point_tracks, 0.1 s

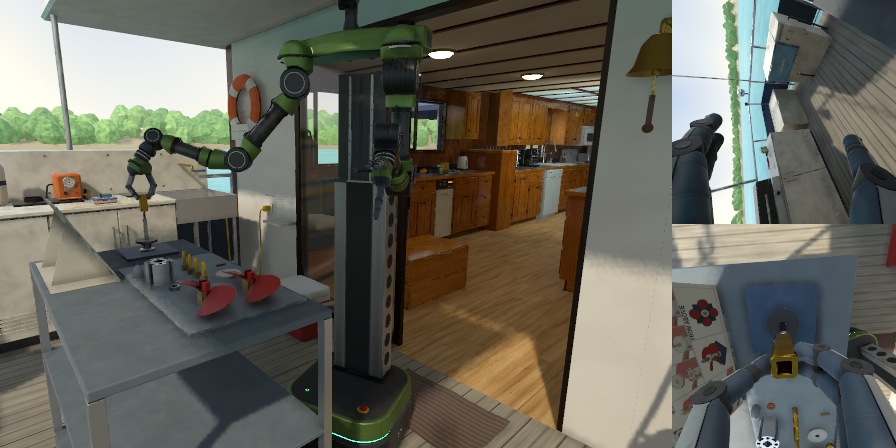R -783 -114 1648, 1 98 21, 74 -14 66, 21, tips 0 -19 145, 12 19 146, -12 19 146. L 103 -89 1082, -26 53 -80, 10 84 53, 126, tips 0 75 145, 12 -74 147, -12 -74 147. Base. Camera 456, 0 -98 -20
0: (138.5, 164.9, 1.623)
1: (136.2, 195.3, 1.634)
2: (147.0, 194.3, 1.661)
3: (0.000, -0.019, 0.145)
4: (0.012, 0.019, 0.146)
5: (-0.012, 0.019, 0.146)
10: (381.7, 170.2, 1.178)
11: (375.3, 213.1, 1.120)
12: (372.4, 164.4, 1.043)
13: (0.000, 0.075, 0.145)
14: (0.012, -0.074, 0.147)
15: (-0.012, -0.074, 0.147)
base: (0.000, 0.000, 0.000)

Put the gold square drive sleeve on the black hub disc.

0: (139.2, 170.5, 1.627)
1: (138.7, 200.5, 1.643)
2: (145.6, 199.9, 1.661)
3: (0.000, -0.004, 0.140)
4: (0.012, 0.008, 0.142)
5: (-0.012, 0.006, 0.142)
10: (381.8, 170.2, 1.178)
11: (375.4, 213.2, 1.120)
12: (372.6, 164.4, 1.043)
